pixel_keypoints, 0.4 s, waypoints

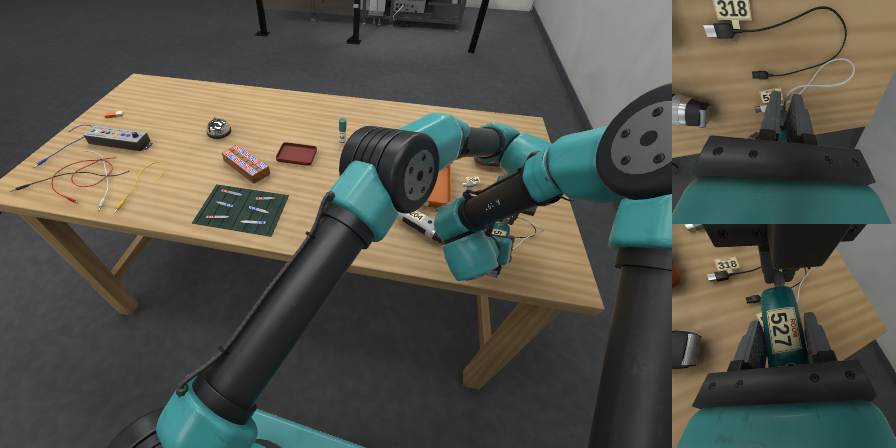R 375 42 813, 63 -12 77, 78 16 -61, 47. L 420 -22 848, 16 57 81, 88 29 -38, 12. Camera 718, 0 -66 -76

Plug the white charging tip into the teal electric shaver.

R642537501646521495669527507 L683438499673489501665485496
